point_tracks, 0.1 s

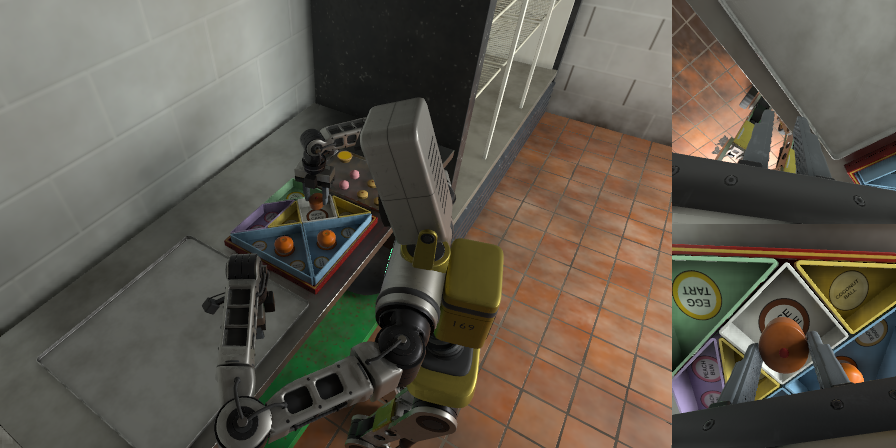R -61 -79 1421, 2 71 71, 95 22 -24, 47. L -175 238 1042, 2 71 70, -14 -70 70, 22. Base. Camera 1031, -1 -71 -70
0: (313.5, 166.8, 1.336)
1: (305.4, 195.3, 1.429)
2: (325.6, 199.7, 1.413)
10: (250.3, 295.8, 0.958)
11: (257.8, 319.6, 1.057)
12: (258.3, 335.2, 1.028)
base: (0.000, 0.000, 0.000)

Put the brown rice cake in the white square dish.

0: (313.7, 171.7, 1.348)
1: (305.6, 199.7, 1.441)
2: (325.4, 204.1, 1.426)
10: (250.4, 295.8, 0.958)
11: (257.9, 319.5, 1.057)
12: (258.4, 335.2, 1.028)
